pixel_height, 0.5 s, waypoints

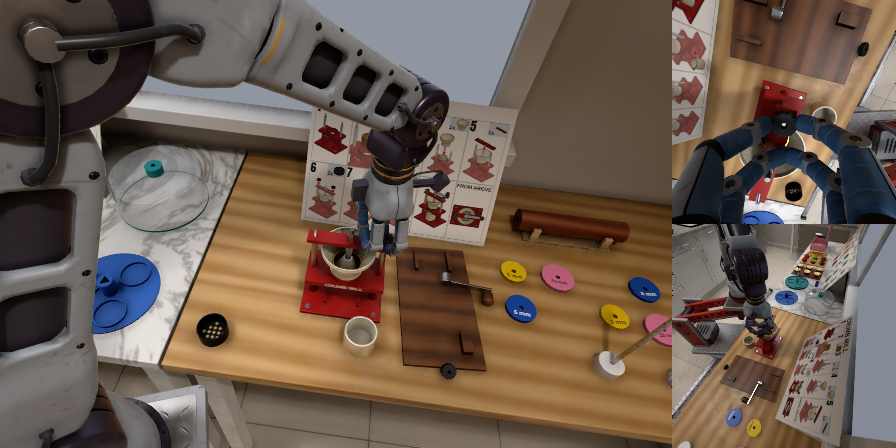R 102 519 426, 0 100 0, 20 0 -98, 20, tips 18 -18 146, 18 18 146, -18 6 142, -18 -5 142. Base. Camera 708, 5 75 66, 100 -7 0

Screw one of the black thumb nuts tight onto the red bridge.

R377232190501602499485t500521491i500468484m500483491r500516491 B500499500
